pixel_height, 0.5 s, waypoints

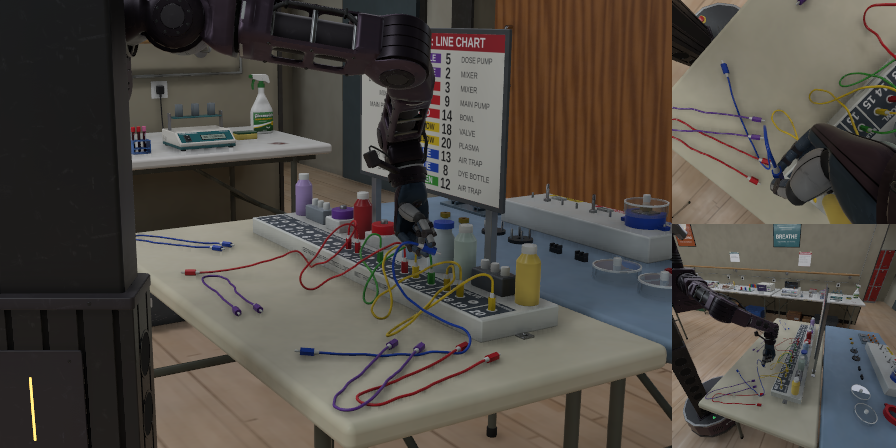R 146 369 1432, 43 50 -75, -25 86 44, 3, tips 10 28 104, 14 47 105, 6 38 53, -9 36 47, -18 35 43. Base. Camera 526, 0 22 97, 100 0 0

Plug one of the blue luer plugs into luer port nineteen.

R441245155484429505498t501506499i501492498m500500500r500499500l501499501 B500500500
